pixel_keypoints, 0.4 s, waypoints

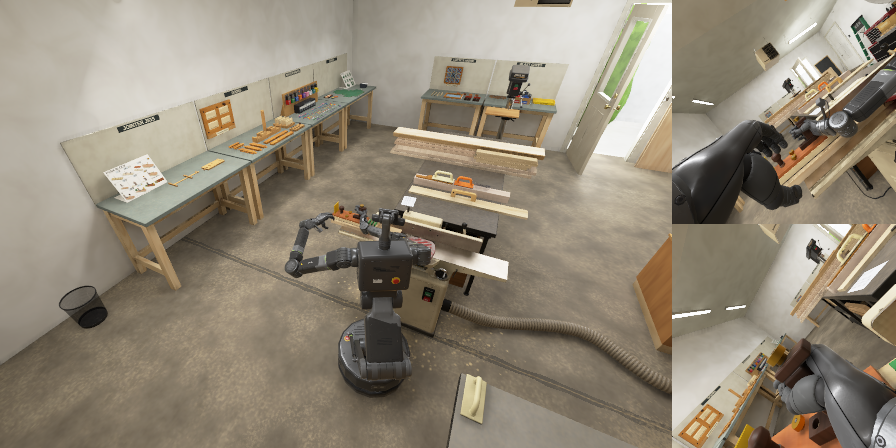R 160 -129 2406, -68 -52 51, 73 -48 48, 0, tips 15 50 119, 22 51 125, 5 38 118, -13 47 122, -28 47 108. L -42 -5 2153, 44 36 82, -54 84 -8, 58, tips 15 -10 124, 21 -83 125, 4 -83 125, -12 -84 121, -28 -85 110. Base. Camera 2289, -1 -80 -59

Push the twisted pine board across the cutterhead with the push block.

R527488506516476504518474504t508536473i496470482m500499500r500500500l501500500 L485488501490504501496491501t500500500m500500500r500500501l500500500 B500500500
